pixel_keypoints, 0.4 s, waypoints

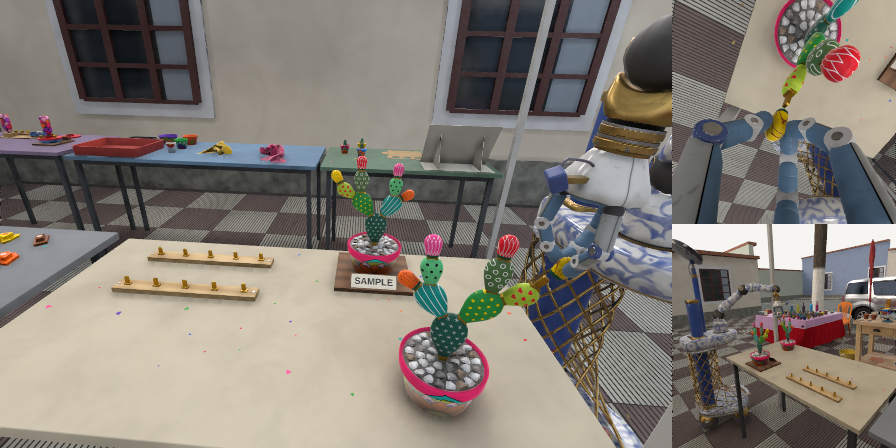R 311 47 452, -12 88 45, 16 -43 89, 8, tips 0 -21 146, 4 6 144, -2 7 143. Base. Camera 506, 2 -91 -41

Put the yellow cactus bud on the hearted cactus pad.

R763429511723558518716546503t501519491i486488488m512487490 B500500500
